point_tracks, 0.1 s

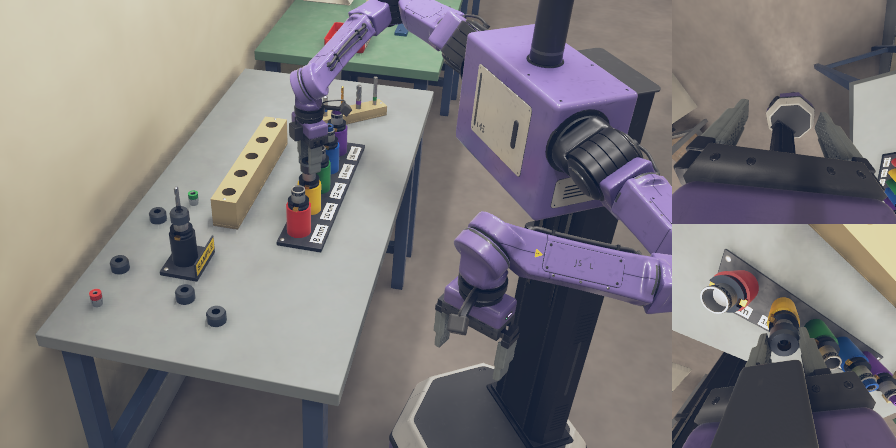R -63 -146 1838, -2 80 60, -49 -53 69, 41. L 206 196 1172, -1 80 60, -76 -39 52, 94. Base. Camera 1125, 1 -80 -60
0: (308.5, 117.6, 1.766)
1: (314.6, 168.1, 1.817)
2: (302.6, 156.0, 1.859)
10: (479.7, 292.8, 1.101)
11: (439.1, 334.1, 1.202)
12: (502.6, 370.1, 1.143)
base: (0.000, 0.000, 0.000)

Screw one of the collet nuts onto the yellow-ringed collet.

0: (308.3, 118.2, 1.768)
1: (306.7, 168.3, 1.819)
2: (310.1, 157.1, 1.860)
10: (479.5, 292.6, 1.101)
11: (438.9, 334.0, 1.202)
12: (502.4, 369.9, 1.143)
